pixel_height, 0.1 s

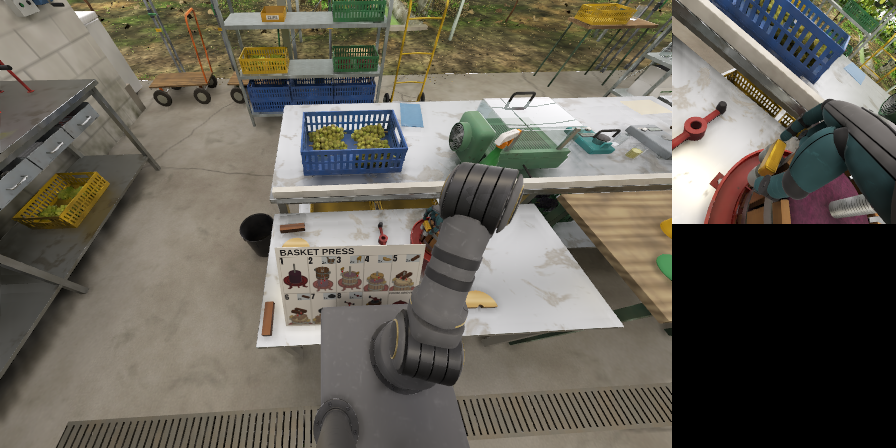R 321 637 449, -20 98 -2, -11 0 99, 32, tips 12 9 104, 12 71 106, 5 37 56. Base. Camera 807, 0 82 58, 100 0 0

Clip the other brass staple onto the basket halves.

R427224170500500500501t500500500i500500499m500500505
